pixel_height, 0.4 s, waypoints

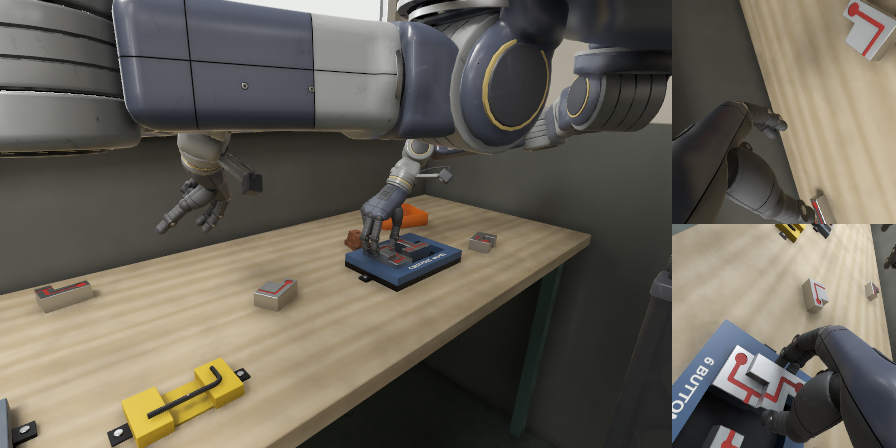R 113 318 790, -1 100 1, -76 0 -65, 45, tips 15 15 125, 24 75 125, 6 75 125, -10 43 56, -22 42 51. L -251 210 602, -64 77 1, -30 -24 -92, 88, tips 15 5 125, 24 -99 125, 6 -98 125, -10 -40 66, -22 -39 59. Base. Camera 377, 1 32 95, 100 -2 0

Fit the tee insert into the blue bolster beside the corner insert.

R381248052500500499485t504543486i498479494m499478493r500500500l500500500 L185224166500500500501t500501500i500500500m500500500r500500500l500500500 B500500500
